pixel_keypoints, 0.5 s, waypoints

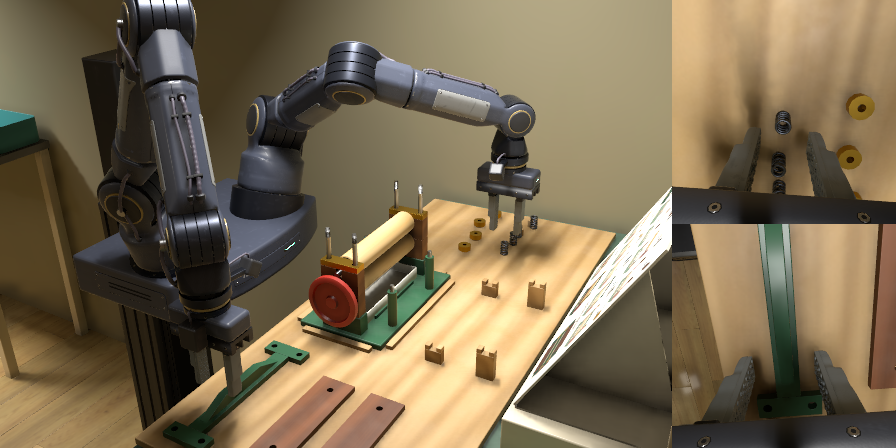R -168 222 1029, 5 91 42, 84 19 -50, 49. L 335 3 1430, 4 91 42, -84 -19 50, 38. Base. Camera 691, -5 -91 -42

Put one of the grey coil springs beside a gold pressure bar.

R372623500 L670443511652522510680530510
